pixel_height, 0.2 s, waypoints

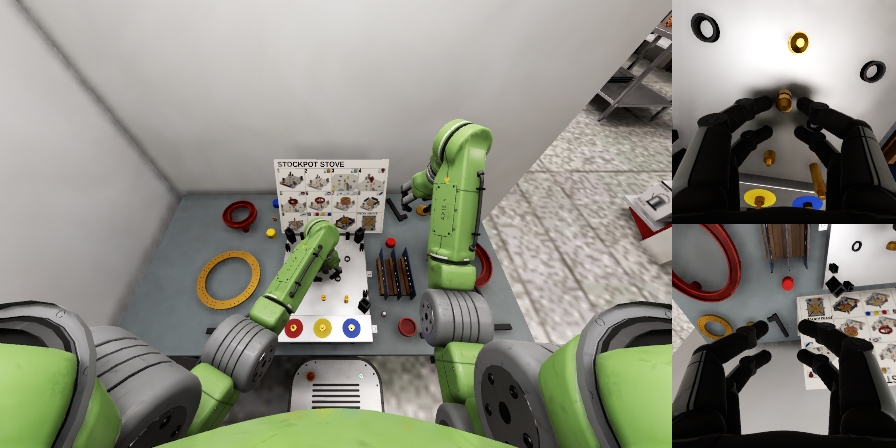R 230 504 423, 2 96 28, -100 0 7, 30, tips 18 -23 146, 18 23 147, -18 23 147, -18 -23 147. L -38 767 325, 0 100 0, 98 0 20, 24, tips 18 20 146, 18 -20 147, -18 -20 146, -18 20 147. Base. Head 0 55. Camera 825, 0 82 57, 100 0 0

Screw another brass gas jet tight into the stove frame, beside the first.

R417202321500500500501t500500501i500500500m500500500r500500500 L324272058500502500492t500496500i500505500m500508500r500494500 B500500500
